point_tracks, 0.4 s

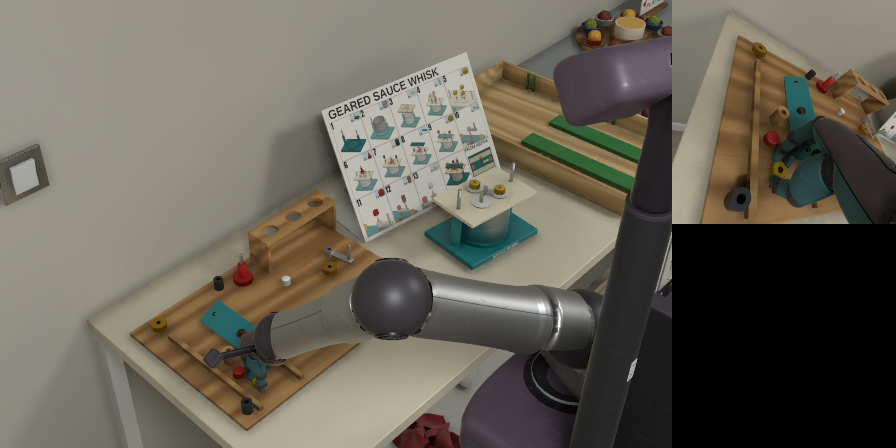R -140 278 1628, 2 79 62, -34 -58 74, 15, tips 15 30 125, 24 59 126, 6 61 126, -10 40 66, -21 39 60. Base. Camera 1248, -1 -79 -62
0: (252.1, 329.8, 1.554)
1: (259.6, 384.3, 1.615)
2: (254.2, 370.4, 1.641)
3: (0.015, 0.030, 0.125)
4: (0.024, 0.059, 0.126)
5: (0.006, 0.061, 0.126)
6: (-0.010, 0.040, 0.066)
7: (-0.021, 0.039, 0.060)
base: (0.000, 0.000, 0.000)

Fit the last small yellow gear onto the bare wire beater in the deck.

0: (252.1, 321.9, 1.544)
1: (258.6, 374.1, 1.611)
2: (255.5, 366.1, 1.626)
3: (0.016, 0.041, 0.121)
4: (0.023, 0.054, 0.123)
5: (0.006, 0.055, 0.122)
6: (-0.010, 0.040, 0.061)
7: (-0.020, 0.040, 0.055)
